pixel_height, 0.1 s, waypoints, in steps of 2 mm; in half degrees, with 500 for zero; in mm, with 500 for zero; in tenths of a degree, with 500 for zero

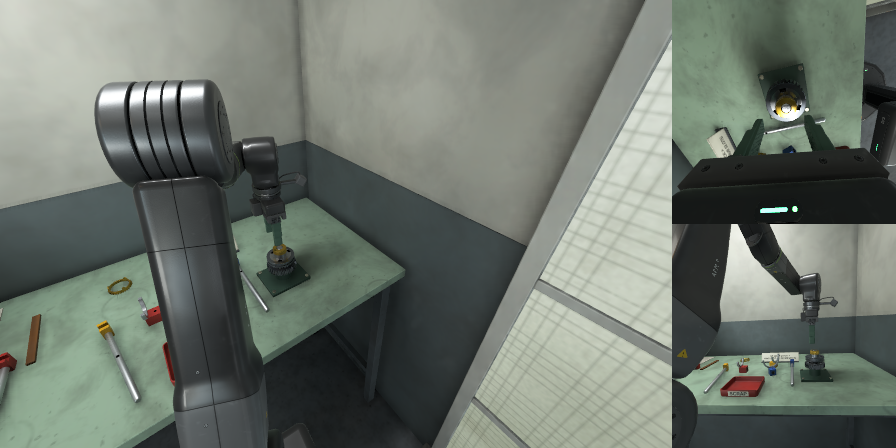R -168 460 628, 0 100 0, 49 0 -87, 58. Base. Camera 1470, 0 56 83, 100 0 0

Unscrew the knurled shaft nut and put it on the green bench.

R278244486500515500500 B500500500
